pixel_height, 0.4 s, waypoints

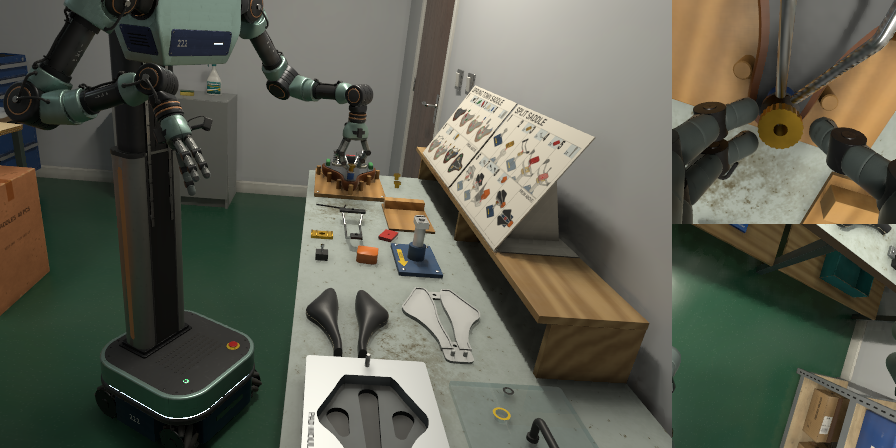R -279 349 1042, 43 83 -36, 35 -52 -78, 126, tips 0 -75 146, 12 74 147, -12 74 147. L 97 449 1674, 0 100 0, 94 0 33, 31, tips 0 25 146, 12 -24 147, -12 -24 147. Base. Camera 557, 3 38 93, 100 -9 0

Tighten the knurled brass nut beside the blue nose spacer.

R194181208i500500500m500500500 L352162112500459500499t500500499i500500500m500499500 B500500500
